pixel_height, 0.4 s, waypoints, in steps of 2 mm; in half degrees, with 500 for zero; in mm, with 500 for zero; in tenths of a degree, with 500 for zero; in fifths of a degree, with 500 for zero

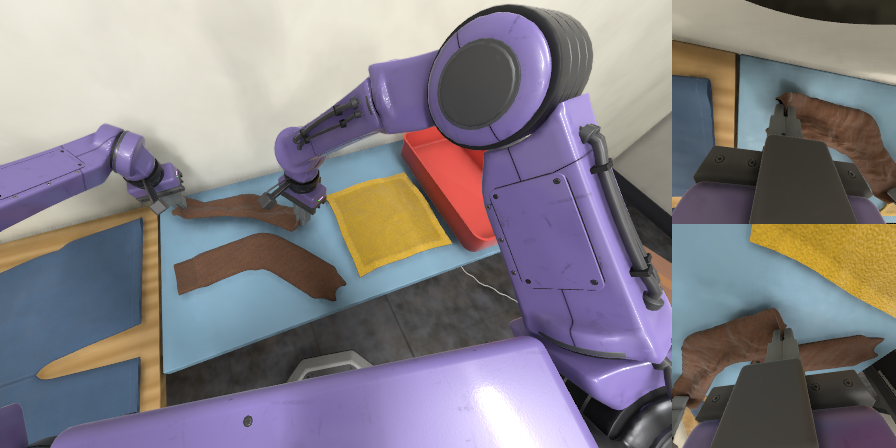R -80 550 361, -8 100 -5, 82 4 -58, 3. L -394 548 405, -2 98 18, 94 -4 34, 4. Base. Head -10 58. Camera 1380, 0 85 53, 100 0 0

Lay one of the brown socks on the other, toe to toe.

R308228440499497498501 L169214440508500482501 B500500500
